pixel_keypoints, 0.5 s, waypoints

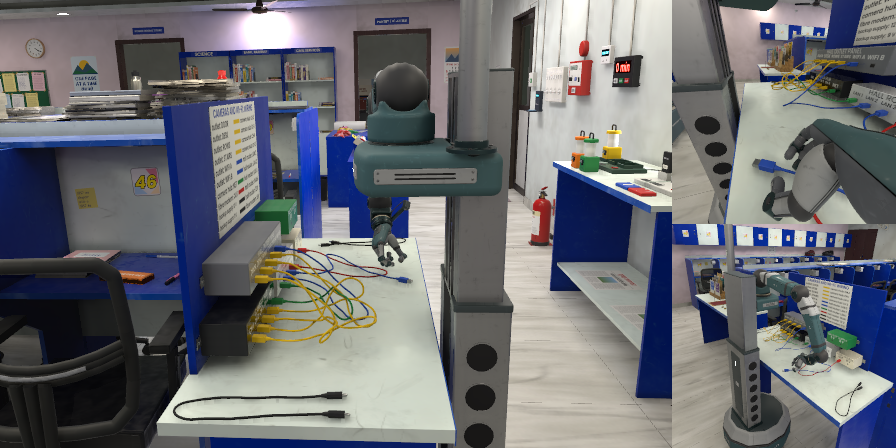R 179 121 1593, 51 83 -21, -63 20 -75, 17, tips 17 24 107, 17 69 107, 7 43 75. Base. Camera 546, -3 -97 -24

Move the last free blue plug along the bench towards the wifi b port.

R542518484566569482561573486t500504499i500496499m500500499 B500500500
